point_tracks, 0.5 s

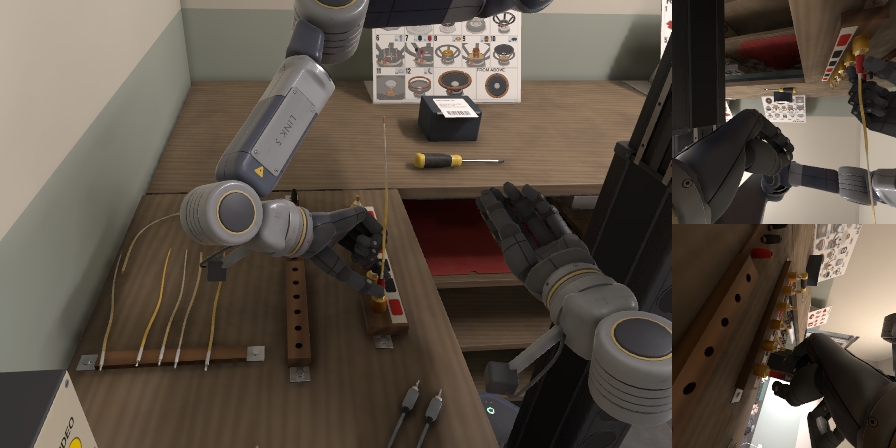R 55 74 660, 74 66 17, 28 -52 80, 8, tips 15 31 124, 15 64 126, 6 43 74, -10 40 66, -22 39 59. L 177 -25 581, -44 -82 36, -37 -20 -91, 0, tips 15 -41 123, 22 -51 126, 4 -50 125, -12 -51 122, -27 -53 109. Base. Camera 493, 3 -83 -56
0: (308.8, 219.1, 0.639)
1: (374.7, 286.0, 0.648)
2: (379.3, 272.9, 0.671)
3: (0.015, 0.031, 0.124)
4: (0.015, 0.064, 0.126)
5: (0.006, 0.043, 0.074)
6: (-0.010, 0.040, 0.066)
7: (-0.022, 0.039, 0.059)
10: (550.8, 292.2, 0.537)
11: (487.8, 199.6, 0.572)
12: (489.4, 203.8, 0.590)
13: (0.015, -0.041, 0.123)
14: (0.022, -0.051, 0.126)
15: (0.004, -0.050, 0.125)
16: (-0.012, -0.051, 0.122)
17: (-0.027, -0.053, 0.109)
base: (0.000, 0.000, 0.000)

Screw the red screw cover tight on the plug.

0: (314.7, 214.0, 0.654)
1: (374.2, 285.1, 0.653)
2: (380.3, 276.3, 0.669)
3: (0.015, 0.035, 0.125)
4: (0.016, 0.054, 0.125)
7: (-0.021, 0.039, 0.060)
10: (551.3, 292.5, 0.537)
11: (488.2, 199.8, 0.571)
12: (489.8, 204.1, 0.590)
13: (0.015, -0.044, 0.123)
14: (0.021, -0.048, 0.125)
15: (0.005, -0.049, 0.124)
